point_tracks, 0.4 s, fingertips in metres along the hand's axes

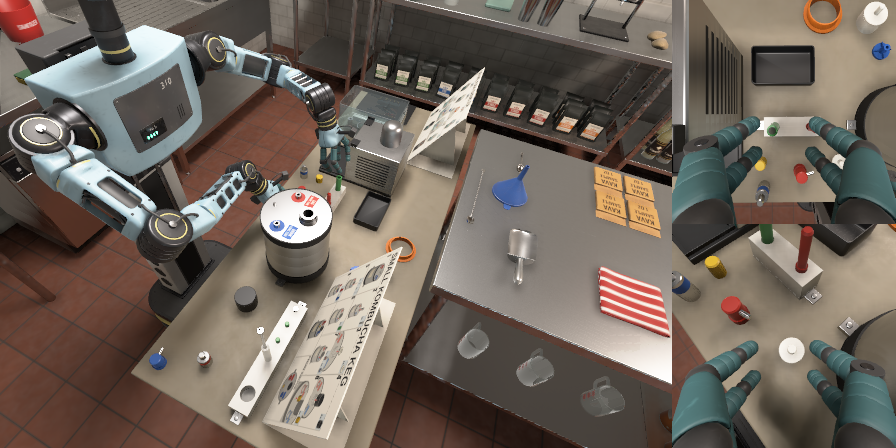R -166 -62 1131, 45 36 82, 40 73 -55, 52, tips 19 -34 131, 19 34 131, -19 34 132, -19 -35 131. L 9 -198 1100, 24 72 65, -43 68 -59, 50, tips 19 33 131, 19 -32 131, -19 -32 131, -19 32 131. Base. Camera 1682, 7 -63 -78
0: (262.9, 188.6, 1.033)
1: (281.9, 197.0, 1.150)
2: (288.9, 212.2, 1.111)
3 thumb: (0.019, -0.034, 0.131)
4 index: (0.019, 0.034, 0.131)
5 middle: (-0.019, 0.034, 0.132)
6 ring: (-0.019, -0.035, 0.131)
10: (328.2, 129.1, 1.022)
11: (333.0, 168.5, 1.080)
12: (342.1, 156.2, 1.120)
13 thumb: (0.019, 0.033, 0.131)
14 index: (0.019, -0.032, 0.131)
15 middle: (-0.019, -0.032, 0.131)
16 ring: (-0.019, 0.032, 0.131)
base: (0.000, 0.000, 0.000)

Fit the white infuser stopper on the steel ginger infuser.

0: (273.6, 187.1, 1.040)
1: (293.3, 196.2, 1.155)
2: (299.0, 211.8, 1.113)
5 middle: (-0.019, 0.035, 0.132)
10: (328.2, 129.2, 1.022)
11: (333.0, 168.5, 1.080)
12: (342.1, 156.2, 1.121)
14 index: (0.019, -0.033, 0.131)
15 middle: (-0.019, -0.033, 0.131)
16 ring: (-0.019, 0.033, 0.131)
